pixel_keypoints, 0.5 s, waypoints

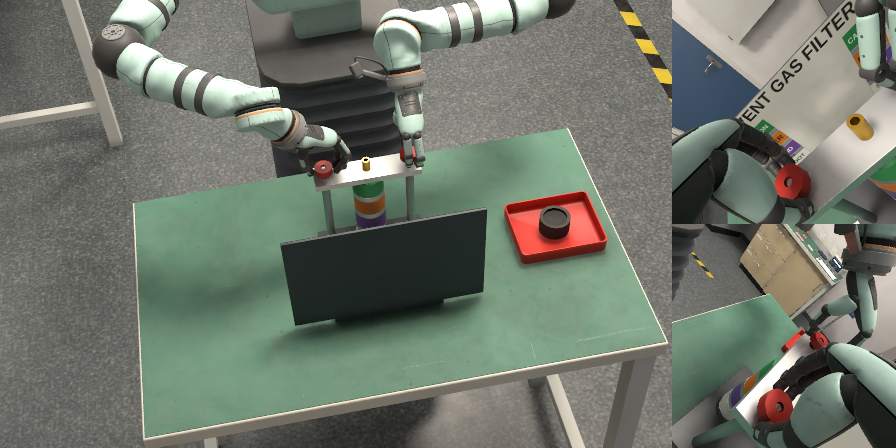R -22 -97 1770, 7 66 75, 96 -25 14, 31, tips 13 18 104, 17 61 106, 4 61 105. L 125 -122 1777, 7 66 75, -22 -72 66, 30, tips 12 -18 104, 18 -60 105, 3 -62 105. Base. Camera 1479, -8 -66 -75

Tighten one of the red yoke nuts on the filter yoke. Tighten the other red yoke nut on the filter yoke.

R481338500478419500494410500t501521494i500485496m500493498 L570315499567386495575401504t502481495i499513497m500506498 B500500500
